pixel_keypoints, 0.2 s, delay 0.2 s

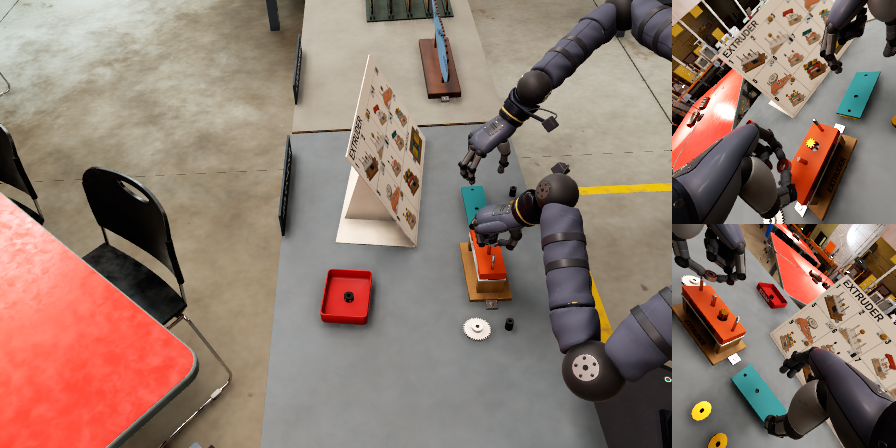R 351 -120 1469, 7 71 70, -94 27 -18, 64, tips 15 7 124, 23 85 125, 6 86 125, -10 40 66, -22 39 59. L 324 44 1299, 7 71 70, 86 31 -41, 7, tips 18 -31 107, 19 -62 108, 6 -45 63, -10 -42 56, -22 -41 51. Base. Camera 1923, -7 -71 -70

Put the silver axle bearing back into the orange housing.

R653359502661416502633428502t500500500i500500500m500500500r500500500l500500500 L658465520657530521647526518t501489495i502512494m500500500r500499499l501501500 B500500500
